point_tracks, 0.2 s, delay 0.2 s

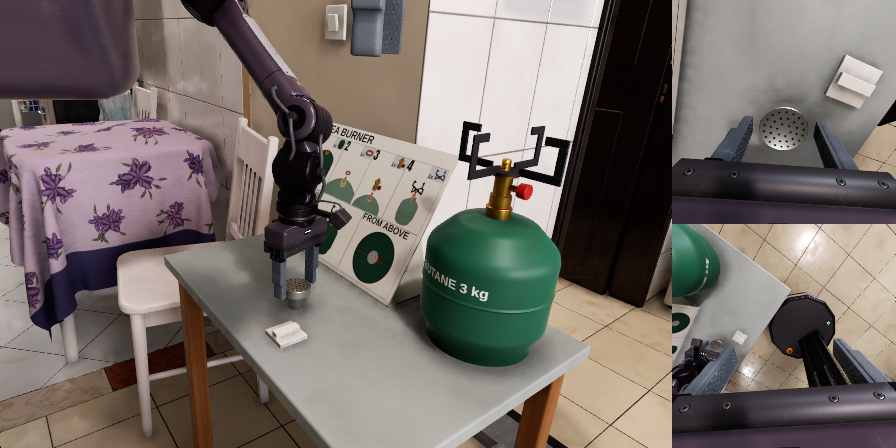R 35 -148 377, -4 93 36, -24 34 -91, 110. L -71 105 835, -5 93 36, -61 26 -75, 69. Camera 450, 4 -93 -36
0: (392.1, -143.7, 0.334)
1: (389.6, 39.0, 0.436)
2: (364.5, 36.8, 0.318)
10: (295.9, 219.2, 0.792)
11: (277.2, 291.8, 0.801)
12: (311.0, 273.8, 0.869)

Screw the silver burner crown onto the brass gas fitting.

10: (295.5, 219.3, 0.790)
11: (281.9, 289.5, 0.809)
12: (307.1, 275.8, 0.859)
